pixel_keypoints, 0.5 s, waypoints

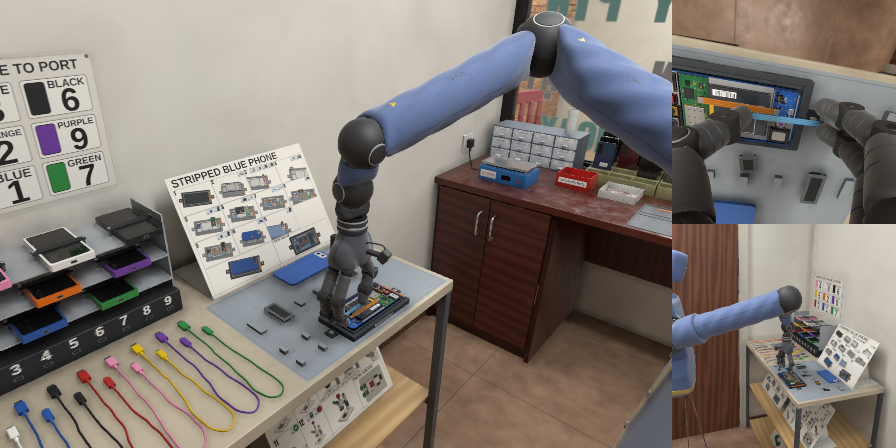R 31 173 998, 0 91 42, -60 33 -72, 67, tips 0 -46 176, 15 42 177, -15 47 178. Base. Camera 636, -1 -91 -42

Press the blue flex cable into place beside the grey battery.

R539540525546602517526624531t500502500i500500500m500496499
